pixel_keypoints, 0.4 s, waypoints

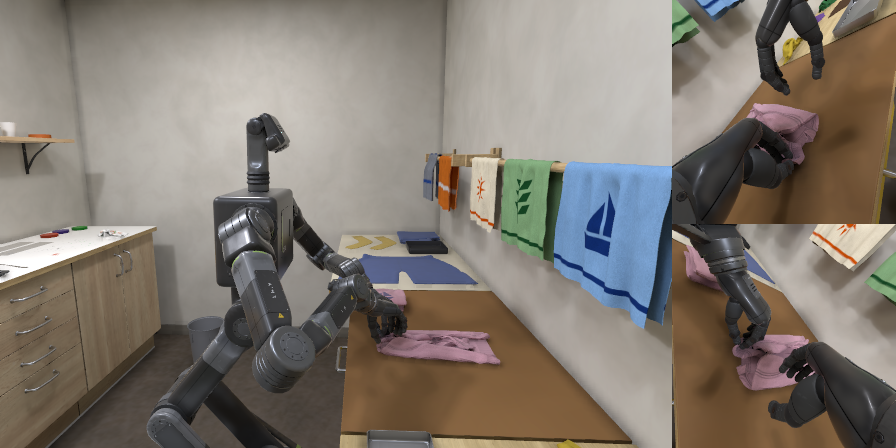R 141 313 1144, 18 94 30, 76 -33 56, 44, tips 15 17 124, 21 76 126, 4 77 125, -13 77 122, -28 79 110. L 144 344 1281, 15 99 5, -71 7 70, 0, tips 16 -42 123, 21 -56 125, 3 -55 125, -13 -50 122, -28 -51 109. Base. Camera 1390, -1 -98 -18

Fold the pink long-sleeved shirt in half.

R541612524539674524556655527t500498500i500503500m500502500r500502500l500503500 L538603506541658506546659506t501489496i499508497m501504498r500500500l500499500 B500500500
